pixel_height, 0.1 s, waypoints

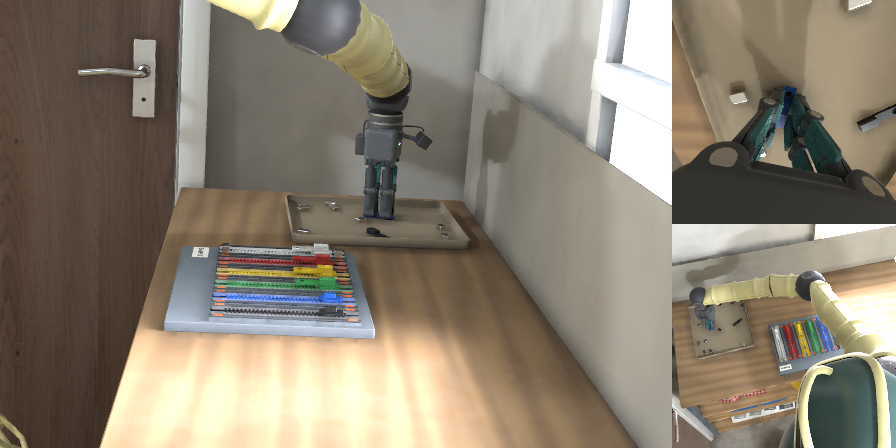R 110 483 1975, 0 100 0, -22 0 -98, 12. Base. Camera 509, 2 26 97, 100 -6 0

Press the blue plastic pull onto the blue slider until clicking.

R378200036500500500488 B500500500
